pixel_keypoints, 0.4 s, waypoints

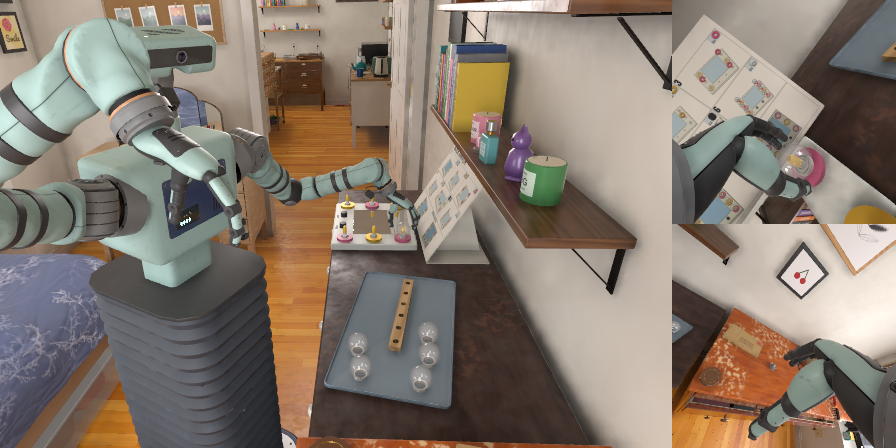R -149 1 513, 2 90 43, 88 19 -44, 81, tips 13 -10 103, 18 89 104, 3 90 105. L 214 3 1447, 2 90 43, -97 -9 24, 57, tips 13 -5 105, 19 -77 106, 4 -73 105. Base. Camera 713, -2 -90 -43

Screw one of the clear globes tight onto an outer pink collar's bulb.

R354343501 L567452503555502502576506504t500500500i500502500m500501500 B500500500
